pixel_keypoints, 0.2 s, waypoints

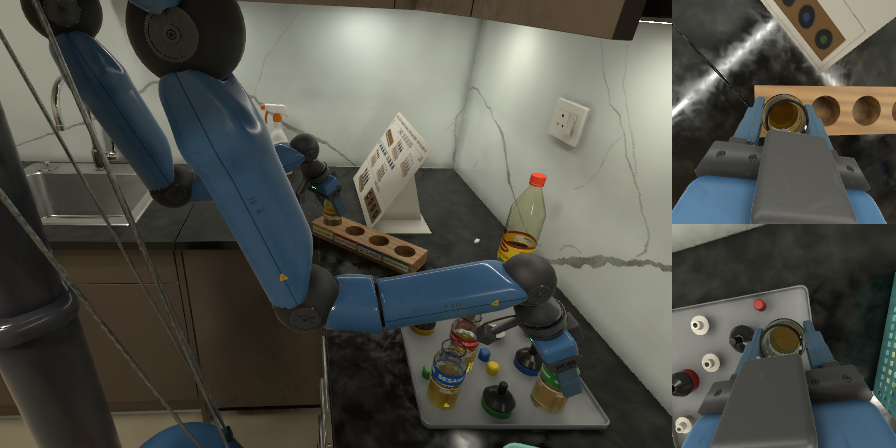R 378 250 692, 46 77 45, 4 49 -87, 54. L -7 -49 1180, 32 61 72, 68 38 -62, 53. Base. Camera 616, 5 -88 -48

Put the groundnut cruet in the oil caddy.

R706650499712697496733745504 L482430501505480503489467498 B500500500
